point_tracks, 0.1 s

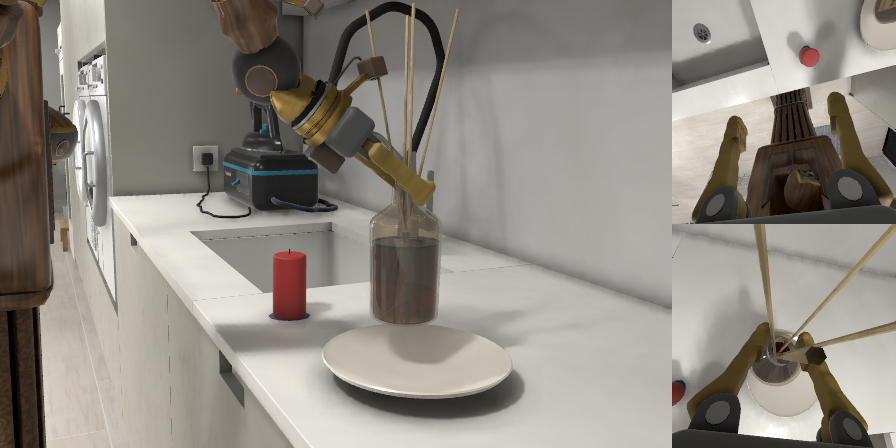R 86 -43 763, 76 57 32, 26 18 -95, 31. L -113 -199 968, -2 98 18, 41 17 -90, 100. Camera 303, 1 -98 -18
0: (330.3, 121.0, 0.725)
1: (402.4, 183.0, 0.787)
2: (418.8, 188.6, 0.739)
10: (256.6, -0.2, 0.947)
11: (270.4, 85.6, 0.915)
12: (244.9, 86.6, 1.022)

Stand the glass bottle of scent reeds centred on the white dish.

0: (338.7, 143.3, 0.692)
1: (420.7, 209.6, 0.733)
2: (426.8, 212.5, 0.714)
10: (256.3, -0.3, 0.947)
11: (270.3, 85.5, 0.915)
12: (244.8, 86.6, 1.022)
